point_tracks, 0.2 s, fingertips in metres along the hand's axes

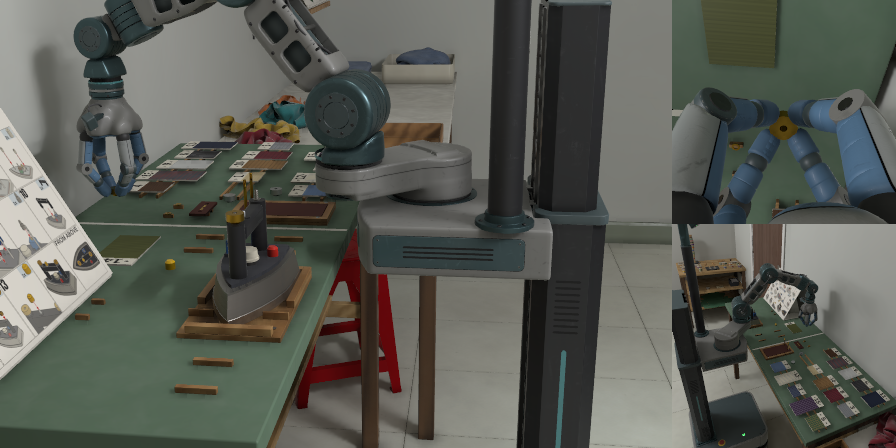R -394 -69 1575, 1 95 30, -65 -22 73, 18, tips 0 -19 156, 18 0 157, 0 18 157, -19 0 157. Base. Camera 493, -2 -95 -31
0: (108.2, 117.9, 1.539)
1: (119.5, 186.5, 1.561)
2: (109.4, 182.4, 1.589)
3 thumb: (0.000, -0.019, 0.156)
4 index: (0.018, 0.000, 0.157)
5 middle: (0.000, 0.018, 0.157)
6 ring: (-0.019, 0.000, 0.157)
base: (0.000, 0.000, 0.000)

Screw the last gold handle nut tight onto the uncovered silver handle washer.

0: (115.0, 113.3, 1.520)
1: (126.4, 181.5, 1.551)
2: (115.9, 180.2, 1.561)
3 thumb: (0.000, -0.010, 0.152)
4 index: (0.001, 0.000, 0.148)
5 middle: (0.000, 0.001, 0.148)
6 ring: (-0.002, 0.000, 0.147)
